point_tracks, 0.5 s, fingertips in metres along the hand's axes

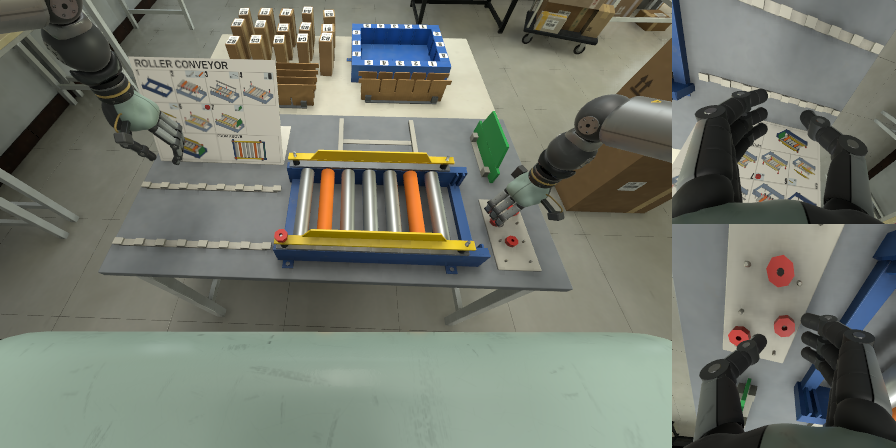R 466 -30 727, 0 49 87, -94 30 -18, 40, tips 0 -30 145, 23 28 146, 0 28 147, -23 28 147. L -401 -165 611, -1 49 87, -98 15 -9, 38, tips 0 29 145, 23 -27 147, 0 -27 147, -23 -27 146. Base. Head 0 60. Camera 678, 0 -50 -87
0: (532.6, 185.0, 0.622)
1: (513.0, 208.8, 0.732)
2: (495.0, 215.2, 0.721)
3 thumb: (0.000, -0.030, 0.145)
4 index: (0.023, 0.028, 0.146)
5 middle: (0.000, 0.028, 0.147)
6 ring: (-0.023, 0.028, 0.147)
10: (126.7, 106.3, 0.507)
11: (148.8, 153.4, 0.608)
12: (174.9, 150.3, 0.614)
13 thumb: (0.000, 0.029, 0.145)
14 index: (0.023, -0.027, 0.147)
15 middle: (0.000, -0.027, 0.147)
16 ring: (-0.023, -0.027, 0.146)
base: (0.000, 0.000, 0.000)
head: (0.002, 1.047)

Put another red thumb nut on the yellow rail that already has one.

0: (531.6, 185.4, 0.625)
1: (512.4, 208.9, 0.734)
2: (494.2, 215.4, 0.724)
4 index: (0.023, 0.027, 0.147)
10: (126.5, 106.5, 0.507)
11: (148.5, 153.6, 0.609)
12: (174.8, 150.4, 0.614)
13 thumb: (0.000, 0.028, 0.145)
